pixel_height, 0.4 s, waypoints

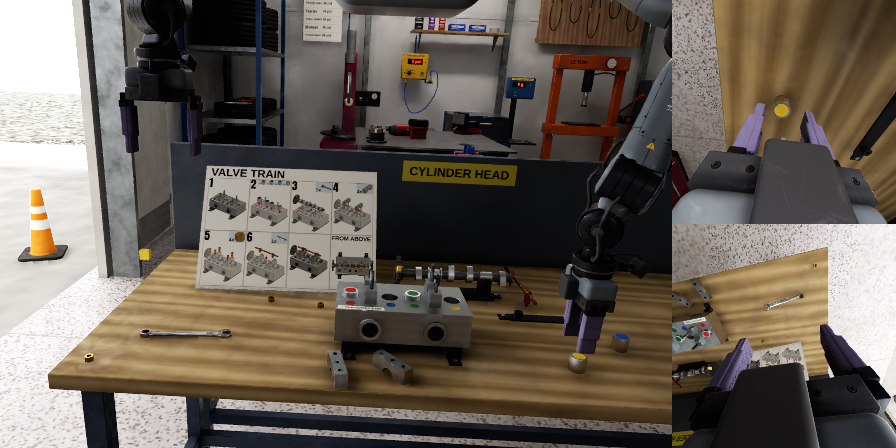R -278 126 838, 0 100 0, -100 0 4, 94. L 450 432 810, 0 100 0, 4 0 100, 51. Base. Camera 495, 1 28 96, 100 -4 0

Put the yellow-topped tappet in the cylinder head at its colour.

R163145369 L578353032500500500500 B500500500
